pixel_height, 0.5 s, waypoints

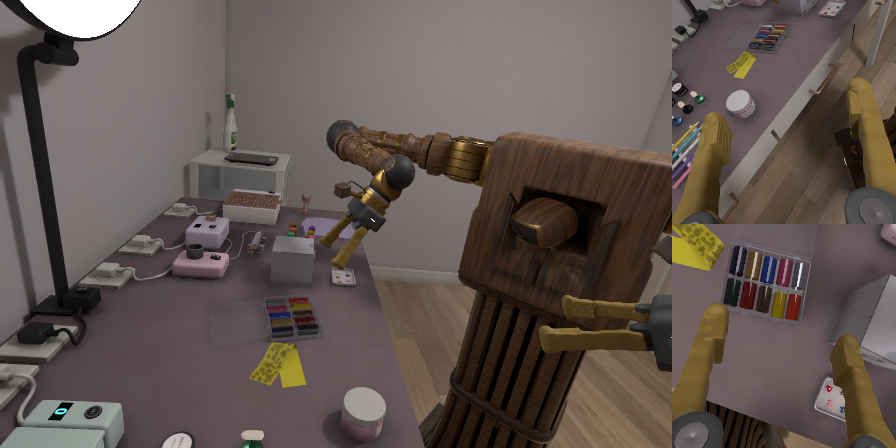R 30 314 707, -53 83 -14, -26 0 97, 90. L 318 241 396, -66 44 61, 68 0 73, 100. Camera 464, 4 34 94, 99 -11 0

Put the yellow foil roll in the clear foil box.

done
